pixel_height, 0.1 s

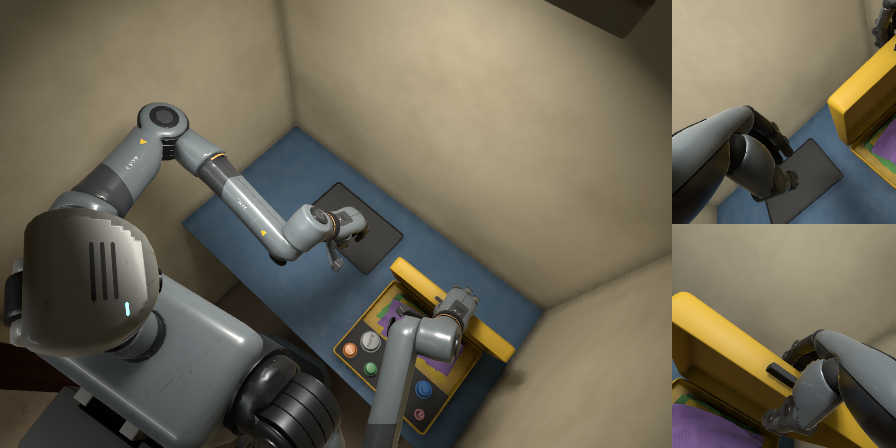R 265 947 219, 7 99 8, 68 -11 72, 56, tips 17 11 124, 27 83 125, 6 83 125, -16 83 121. L 35 896 375, 0 100 0, -77 0 -63, 18, tips 17 -29 123, 25 -64 125, 6 -64 125, -13 -40 67. Camera 1261, 0 91 42, 100 0 0

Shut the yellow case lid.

R445308313500500500499t500500500i500499499m500499499r500500500 L350239365t500500500i500500500m500500500r500500500
